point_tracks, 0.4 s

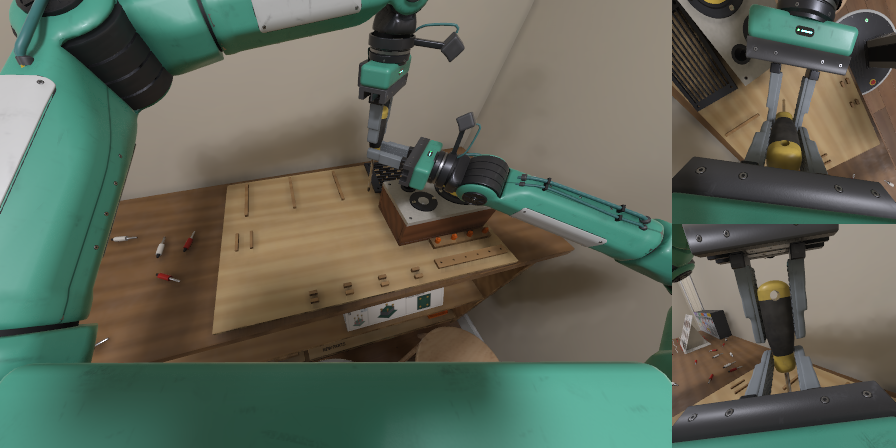R 86 -159 478, -87 -38 31, 49 -67 55, 27. L 83 -186 451, -1 66 75, -49 65 -58, 32. Base. Head 0 50. Camera 538, 0 -63 -77
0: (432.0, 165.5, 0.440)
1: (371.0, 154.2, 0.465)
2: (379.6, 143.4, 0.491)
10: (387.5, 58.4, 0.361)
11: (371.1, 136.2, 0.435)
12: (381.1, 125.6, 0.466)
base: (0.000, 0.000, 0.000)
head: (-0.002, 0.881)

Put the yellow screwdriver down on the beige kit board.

0: (432.3, 165.0, 0.441)
1: (374.1, 150.3, 0.474)
2: (377.8, 145.7, 0.485)
10: (387.3, 58.5, 0.360)
11: (374.0, 133.1, 0.444)
12: (377.9, 129.1, 0.456)
